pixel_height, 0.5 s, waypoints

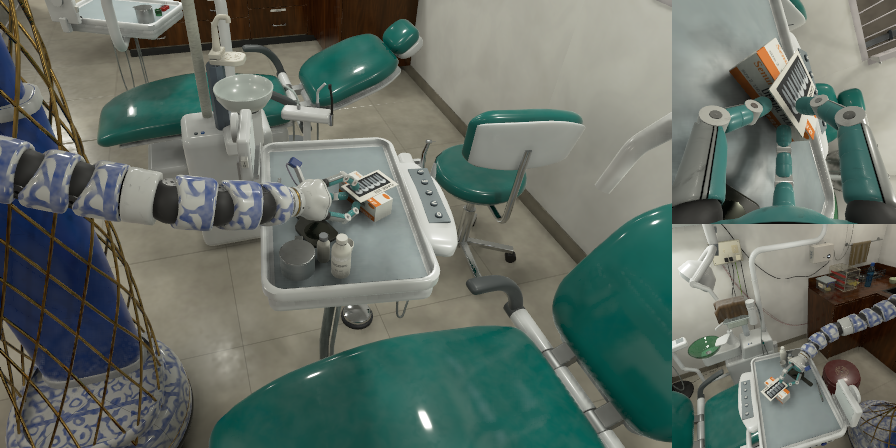R 45 675 845, 75 35 57, 66 -47 -59, 30, tips 0 -23 147, 20 11 146, -20 11 146. Camera 717, 1 67 74, 100 -2 0

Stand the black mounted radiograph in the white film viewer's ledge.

R351194043500500500499t500500500i501500500m499500500
